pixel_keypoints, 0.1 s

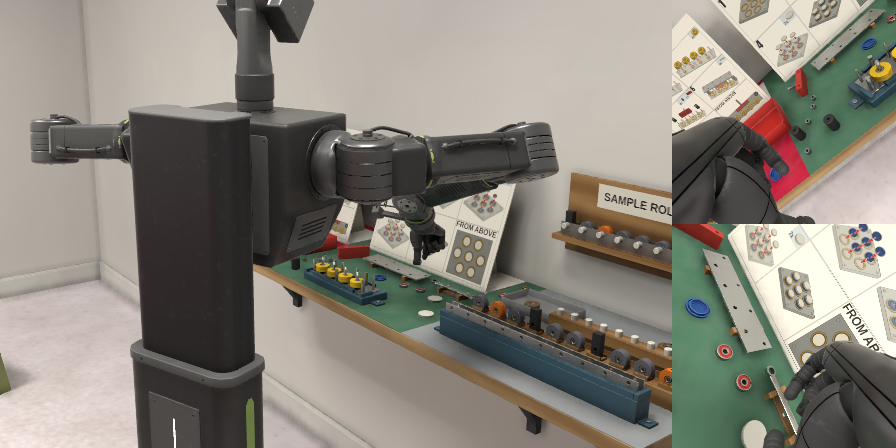R 186 84 1776, 4 97 25, 40 -24 88, 17, tips 13 18 91, 14 58 91, 6 36 62, -8 33 55, -18 33 50. L -251 -27 1934, 0 96 26, -79 16 -60, 25, tips 13 -13 105, 13 -65 105, 6 -36 62, -8 -34 56, -18 -32 50. Base. Camera 640, 1 -96 -27

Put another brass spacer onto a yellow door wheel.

R619484490619568491623562487t501504500i500499500m500500500r500500500l500500500 L391407500386484501400479499t500500500m500500500r500500500l500500499 B500500500
